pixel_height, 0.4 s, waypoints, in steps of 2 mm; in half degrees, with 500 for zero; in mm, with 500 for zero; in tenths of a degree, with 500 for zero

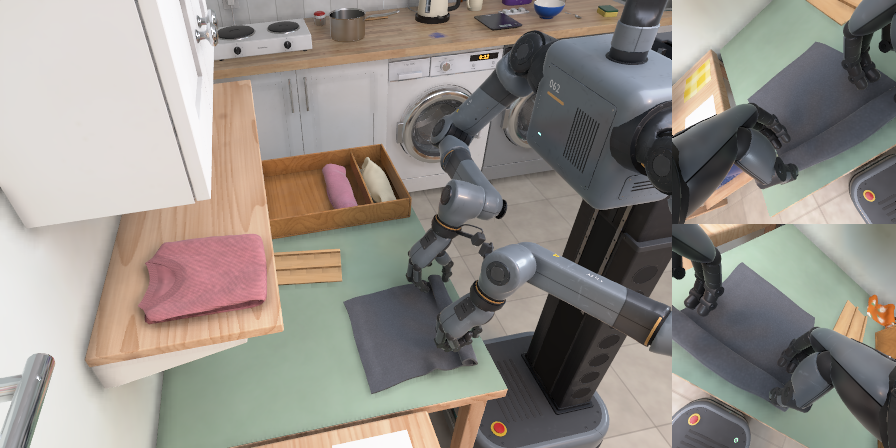R 193 819 759, 28 96 1, -94 28 -17, 34, tips 17 22 124, 26 72 125, 6 72 125, -13 40 67. L 226 819 600, 27 96 9, 94 -28 18, 34, tips 16 -22 124, 26 -72 124, 6 -72 125, -13 -40 66. Base. Camera 1699, -3 64 77, 100 5 0

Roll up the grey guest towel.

R435279442499500504501t500500500i500501500r500500500 L462334442499500504501t500500500i500500500m500500500r500500500 B500500500
